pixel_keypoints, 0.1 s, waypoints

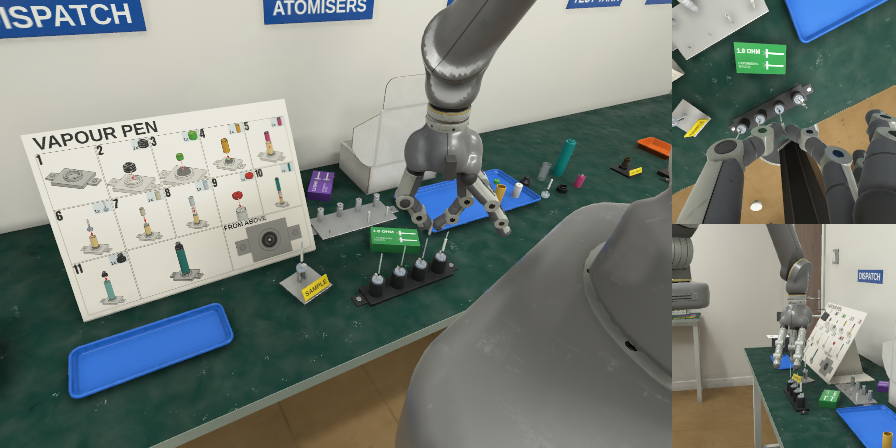R 165 -9 689, 4 77 64, 100 0 -6, 1, tips 0 -13 176, 30 110 168, 0 11 178, -30 110 168. Camera 1354, 6 -79 -61

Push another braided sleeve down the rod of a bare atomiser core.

R601412515588501513597501513t500503499i500500500m500495498r500500500
